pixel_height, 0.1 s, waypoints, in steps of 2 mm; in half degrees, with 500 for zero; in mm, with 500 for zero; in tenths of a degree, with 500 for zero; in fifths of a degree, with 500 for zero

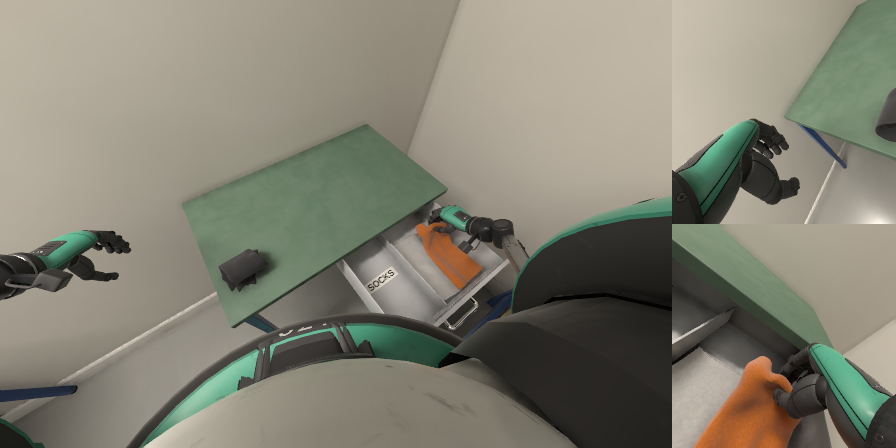R 355 674 423, -14 96 24, -49 -28 82, 8, tips 16 36 123, 21 58 125, 4 60 125, -13 55 122, -28 56 109. L -481 465 196, -1 100 9, 7 9 -99, 44, tips 15 -17 124, 21 -76 125, 4 -77 125, -12 -77 122, -28 -79 109. Base. Head -14 56. Camera 1415, 0 84 54, 100 -1 0

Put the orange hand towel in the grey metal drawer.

R433225369500500500492t501511497i500494498m501495498r500499500l500499500 L117261475500500500501t500500500i500499500m500500500r500500500l500500500 B500500500 E501500
